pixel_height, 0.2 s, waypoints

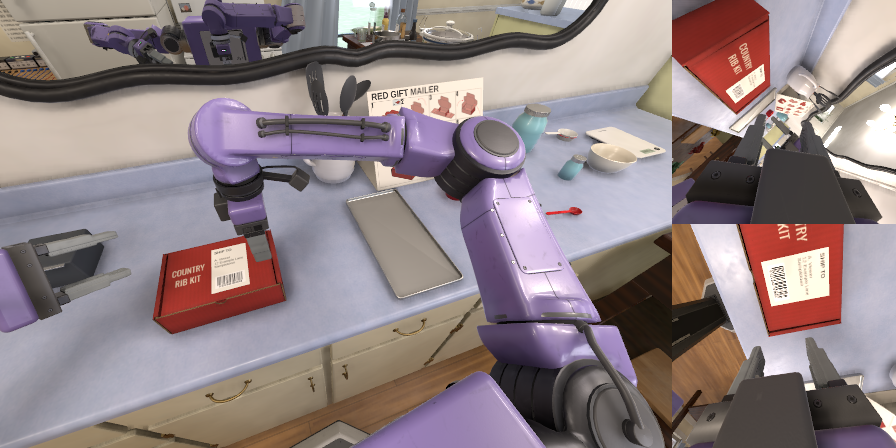R -141 371 312, 0 100 1, -31 -1 95, 60. L -344 321 239, 52 40 76, -17 -82 54, 50. Base. Camera 553, 0 72 69, 100 0 0

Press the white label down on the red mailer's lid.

done
